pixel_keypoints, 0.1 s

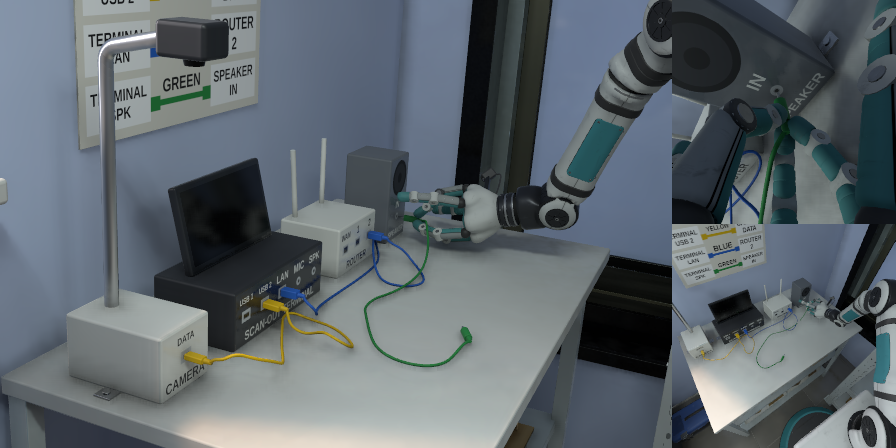R 158 -9 1633, -91 10 40, 4 99 -15, 4, tips 0 -9 146, 95 -31 143, 6 8 146, -6 9 147, -89 -29 145. Camera 1376, 5 -95 -30

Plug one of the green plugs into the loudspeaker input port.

R645481501582483500583499501t500517489i505499497m490488491r509486490l499499500
